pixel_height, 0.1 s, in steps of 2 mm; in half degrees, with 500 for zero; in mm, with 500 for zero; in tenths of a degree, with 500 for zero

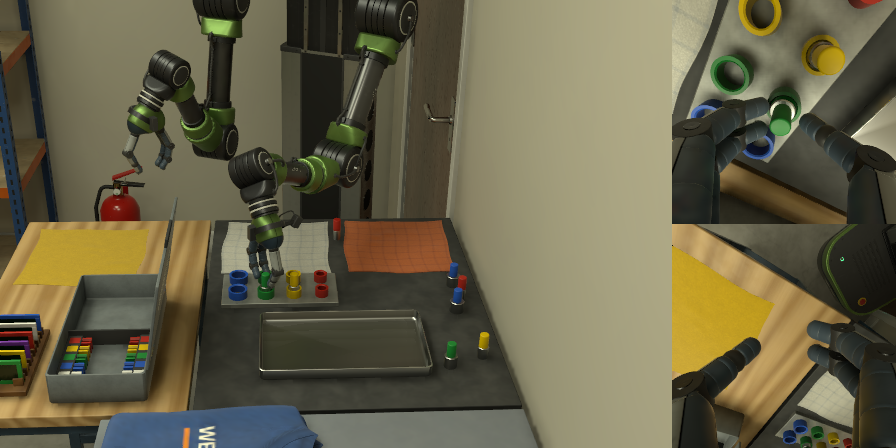R -428 880 1967, 0 100 0, 78 0 62, 40, tips 0 -29 145, 12 28 146, -12 28 146. L -127 986 1638, -3 100 5, 51 6 -86, 28, tips 0 23 145, 12 -22 146, -12 -22 147. Base. Camera 1868, 1 46 89, 100 -2 0

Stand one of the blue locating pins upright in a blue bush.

R149164494500500500499t500500500i500500500m500500500 L266274442500500500501t500499500i500499500m500499500 B500500500
